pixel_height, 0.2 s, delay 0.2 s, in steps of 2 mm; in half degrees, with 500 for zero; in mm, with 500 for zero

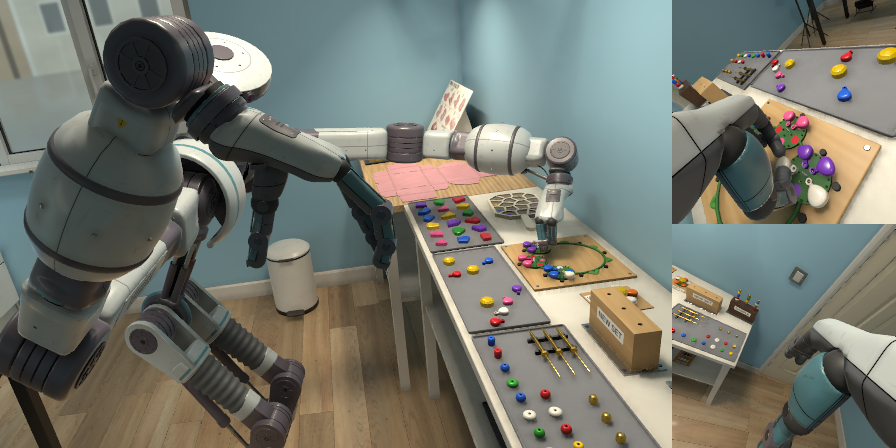R -55 247 543, 0 100 0, 99 0 -15, 119, tips 21 -14 152, 30 130 154, 6 130 155. L 477 670 1305, -1 100 1, 43 0 90, 6, tips 24 -38 133, 27 -74 136, 9 -55 79. Camera 1546, -5 37 93, 99 13 0

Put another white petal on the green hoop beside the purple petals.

R316249650t500500500i500500500m500500500 L546249436500500500494t501492497i501507497m500500500
